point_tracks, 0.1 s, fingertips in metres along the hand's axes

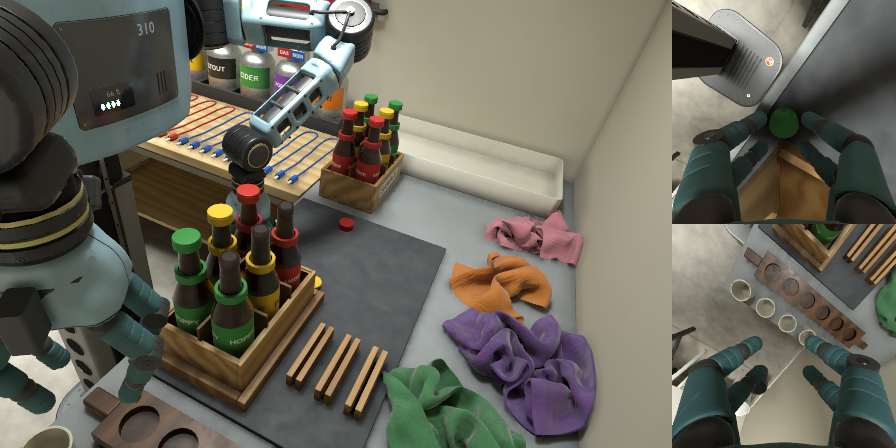R -187 113 318, -11 80 59, 98 -3 22, 43, tips 18 -30 131, 19 29 131, -19 29 131, -19 -29 131. L -180 44 856, -11 80 58, 98 -1 21, 34, tips 19 25 131, 19 -25 131, -19 -25 131, -19 25 131. Base. Camera 608, 11 -80 -59
0: (43.2, 250.6, 0.247)
1: (45.2, 374.4, 0.311)
2: (135.3, 365.6, 0.324)
3 thumb: (0.018, -0.030, 0.131)
4 index: (0.019, 0.029, 0.131)
5 middle: (-0.019, 0.029, 0.131)
6 ring: (-0.019, -0.029, 0.131)
10: (247.1, 195.5, 0.785)
11: (261.2, 244.1, 0.861)
12: (234.3, 244.8, 0.850)
13 thumb: (0.019, 0.025, 0.131)
14 index: (0.019, -0.025, 0.131)
15 middle: (-0.019, -0.025, 0.131)
16 ring: (-0.019, 0.025, 0.131)
base: (0.000, 0.000, 0.000)

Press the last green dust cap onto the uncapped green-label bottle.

0: (43.3, 250.8, 0.247)
1: (45.4, 374.6, 0.311)
2: (135.4, 365.8, 0.324)
6 ring: (-0.019, -0.030, 0.131)
10: (247.6, 203.6, 0.796)
11: (259.1, 250.9, 0.871)
12: (237.3, 251.6, 0.862)
13 thumb: (0.019, 0.021, 0.131)
14 index: (0.019, -0.019, 0.131)
15 middle: (-0.019, -0.020, 0.131)
16 ring: (-0.019, 0.020, 0.131)
